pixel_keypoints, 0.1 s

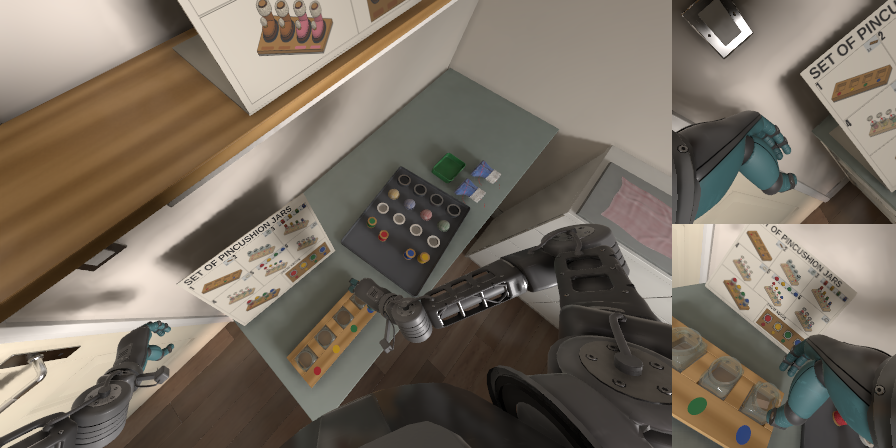R 86 231 711, 0 36 93, -73 -63 25, 59, tips 15 9 124, 24 84 125, 6 84 125, -10 40 66. L -449 305 592, -2 37 93, 58 76 -29, 29, tips 15 -25 124, 24 -69 125, 6 -69 126, -10 -40 66. Base. Head -19 69. Camera 872, 0 -36 -93

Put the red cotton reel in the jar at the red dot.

R531603495t500500500i500500500m500500500r500500500 L292679500335685498326656502t500500500i500500501m500500500r500500500 B500500500 E500500
